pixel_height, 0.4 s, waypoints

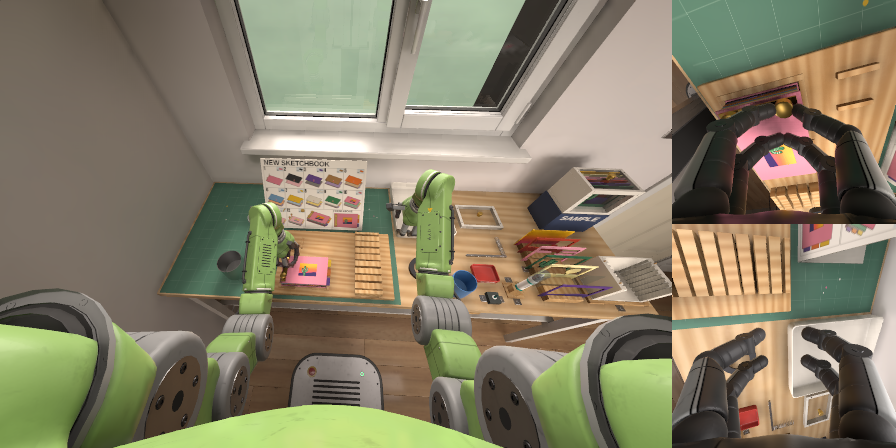R 237 646 458, -3 97 26, 5 -25 97, 39, tips 19 -28 147, 18 28 147, -18 28 147, -18 -28 147. L -171 765 376, 13 99 -4, 33 0 94, 16, tips 19 15 146, 18 -16 146, -18 -5 143, -18 5 143. Base. Head 2 55. Camera 834, 0 82 58, 100 0 0

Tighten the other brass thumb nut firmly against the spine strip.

R402222188t500500500i500500500m500499500r500501500 L289259069500506500485t499484493i500526488m500516492r500484492 B500500500
